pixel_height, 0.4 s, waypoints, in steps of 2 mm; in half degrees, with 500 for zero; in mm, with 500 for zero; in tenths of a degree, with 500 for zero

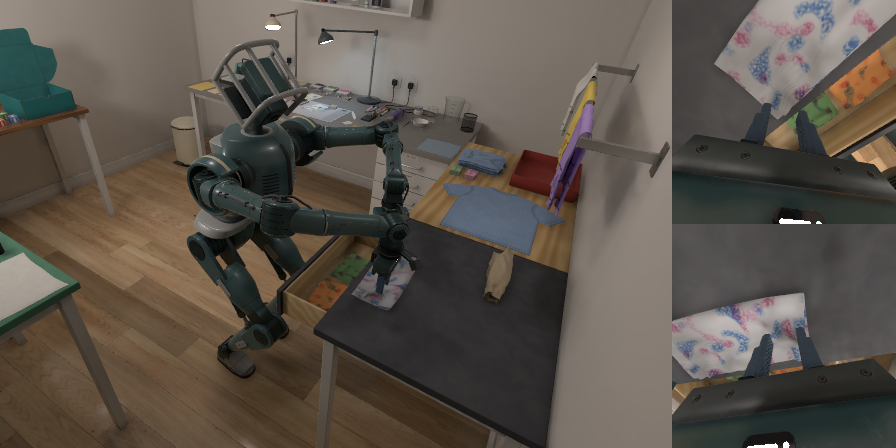R 186 779 835, -2 100 2, -48 1 -88, 33. L 222 777 1044, 2 100 -9, -100 1 -8, 36. Base. Camera 1592, 4 57 82, 100 -6 0

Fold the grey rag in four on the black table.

R390282407500500500507 L384243407495445499504 B500500500
